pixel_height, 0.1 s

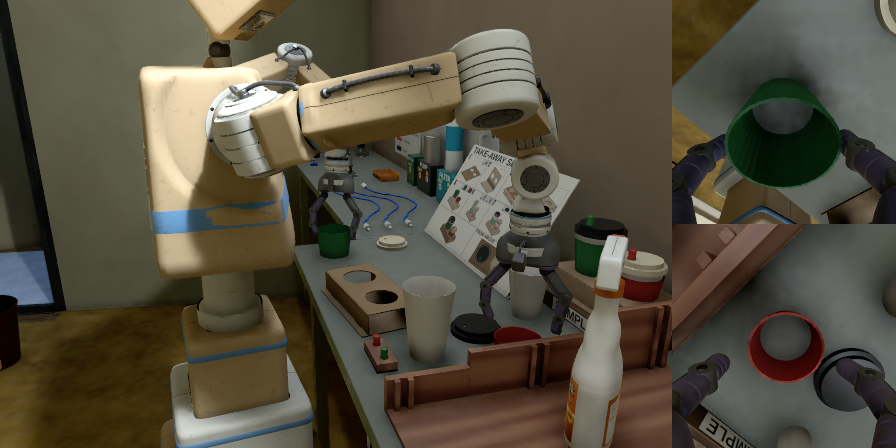R 287 415 787, 0 100 0, -86 0 50, 87, tips 0 -53 146, 0 51 147. L -15 427 1281, -7 98 -17, 92 0 -39, 81, tips 0 49 146, 0 -49 147. Base. Camera 487, -1 30 95, 100 2 0

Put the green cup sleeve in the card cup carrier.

R520317072500500500501t500500500i500500500 L334224080500500500498t500499500i500502500
